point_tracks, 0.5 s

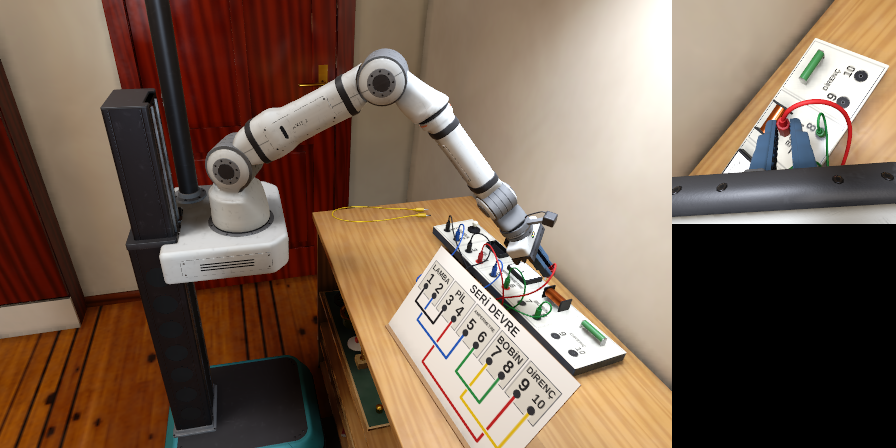R 501 106 1095, 64 72 29, -48 66 -58, 12. Base. Camera 817, 2 -85 -53
0: (519.3, 231.8, 1.060)
1: (547.0, 262.8, 1.104)
2: (544.0, 272.5, 1.085)
base: (0.000, 0.000, 0.000)

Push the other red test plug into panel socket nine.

0: (534.1, 236.4, 1.040)
1: (564.6, 270.6, 1.070)
2: (563.0, 276.6, 1.058)
